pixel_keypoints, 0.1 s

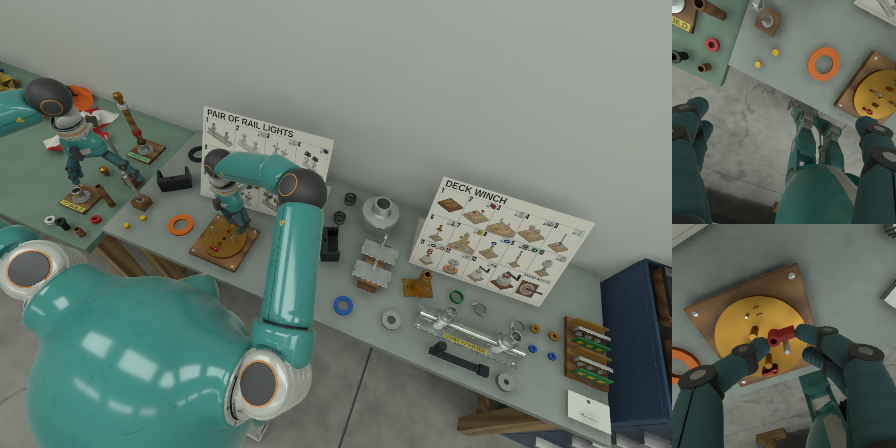R -299 -1 998, -7 62 78, 78 52 -34, 25, tips 0 -21 146, 12 18 148, -12 24 147. L -579 -119 851, -8 55 83, 100 0 10, 126, tips 0 75 145, 12 -74 147, -12 -74 147. Base. Camera 954, 9 -55 -83

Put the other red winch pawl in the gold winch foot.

R389458533392492528400502532t500501499i500499500m500500500 L247376500 B500500500
